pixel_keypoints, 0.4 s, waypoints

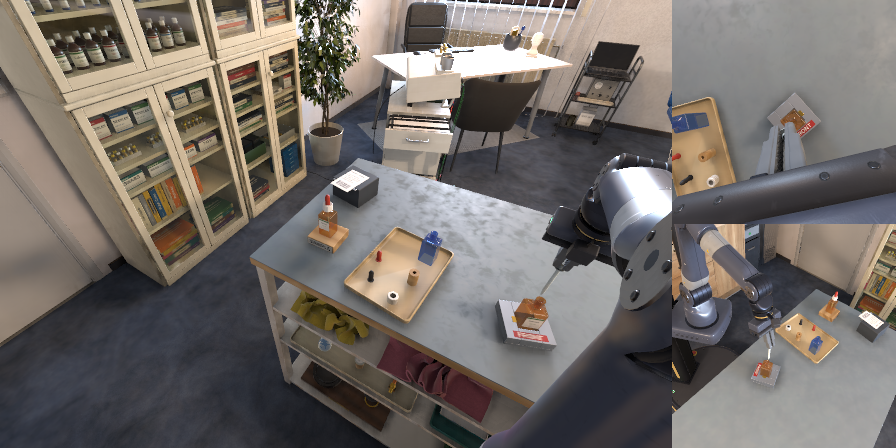R 426 71 591, 18 54 82, 81 39 -44, 6. Base. Camera 666, 0 -75 -66

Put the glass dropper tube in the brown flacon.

R759510501719555503737566498 B500500500
